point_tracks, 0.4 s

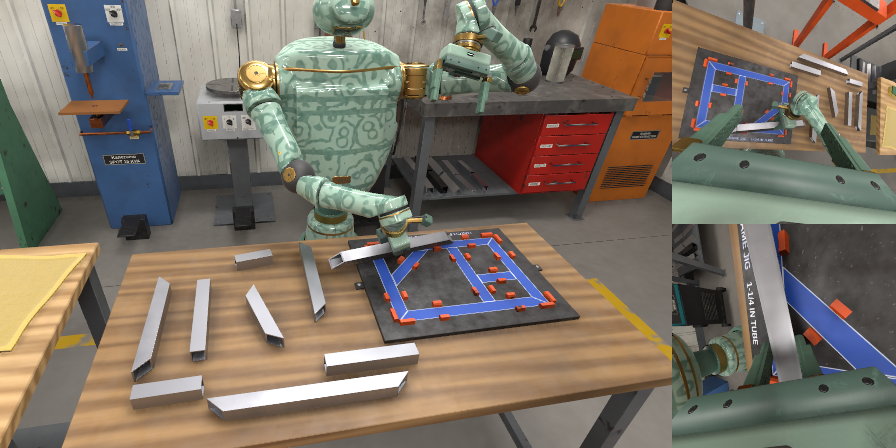R 167 62 1194, 14 45 88, 31 83 -47, 32. L 286 -286 989, -17 98 -2, -96 -17 -23, 110. Base. Camera 739, 3 -84 -54
0: (393.0, 226.2, 1.088)
1: (390.6, 237.2, 1.206)
2: (397.4, 252.7, 1.182)
10: (465.0, 51.8, 0.992)
11: (431.6, 94.8, 0.974)
12: (480.9, 108.0, 1.003)
base: (0.000, 0.000, 0.000)

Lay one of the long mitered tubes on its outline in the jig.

0: (393.5, 222.1, 1.081)
1: (393.0, 238.3, 1.191)
2: (395.7, 244.4, 1.182)
10: (465.0, 51.8, 0.991)
11: (431.5, 94.8, 0.974)
12: (480.9, 108.0, 1.003)
